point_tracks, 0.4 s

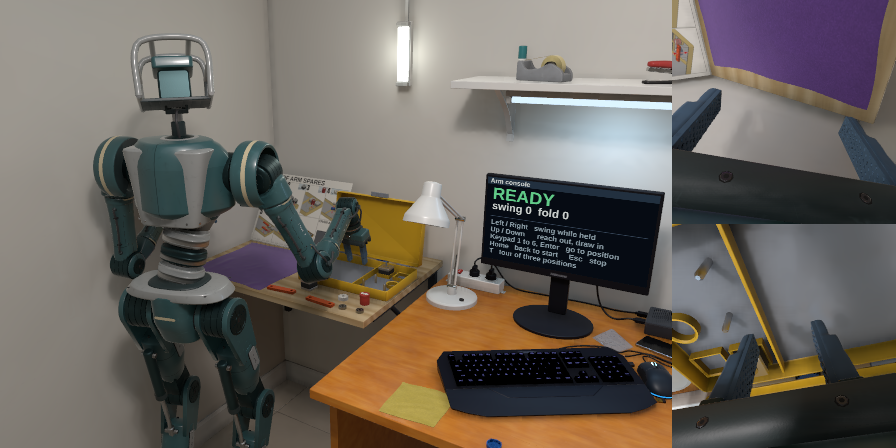R 73 120 2002, 17 84 51, -82 -16 54, 50. L -489 26 2126, 29 63 72, -63 69 -35, 110. Base. Camera 813, -2 -95 -31
0: (350.6, 228.6, 1.941)
1: (364.8, 259.8, 1.983)
2: (347.7, 255.9, 2.021)
10: (185.8, 208.9, 2.039)
11: (188.5, 242.6, 2.103)
12: (213.7, 217.8, 2.149)
base: (0.000, 0.000, 0.000)

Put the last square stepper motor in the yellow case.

0: (316.7, 233.5, 1.909)
1: (331.7, 265.4, 1.950)
2: (315.3, 261.1, 1.989)
10: (185.7, 208.8, 2.039)
11: (188.5, 242.5, 2.103)
12: (213.7, 217.7, 2.148)
